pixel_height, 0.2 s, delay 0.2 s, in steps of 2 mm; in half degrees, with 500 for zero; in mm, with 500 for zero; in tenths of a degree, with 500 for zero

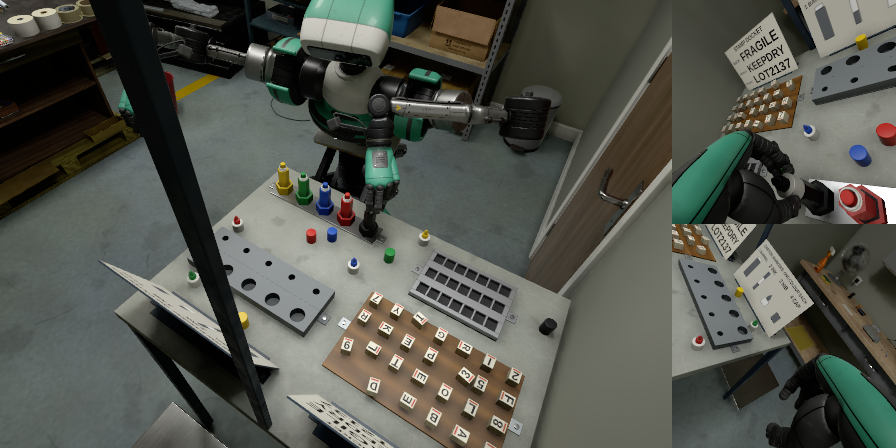R -409 576 787, 0 100 0, 0 0 -100, 17, tips 15 24 124, 15 69 125, 6 43 74, -10 40 66, -22 39 60. L 108 669 669, 4 100 -3, -5 3 100, 21, tips 16 -29 124, 24 -65 125, 7 -64 125, -10 -42 56, -22 -42 51. Base. Camera 1639, 2 75 67, 100 -3 0

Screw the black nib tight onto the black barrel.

R157135531500500500501t500500500i500500500m500500500r500500500l500500500 L371202484500601501485t501487496i499505499m500507497r500500500l500500500 B500500500
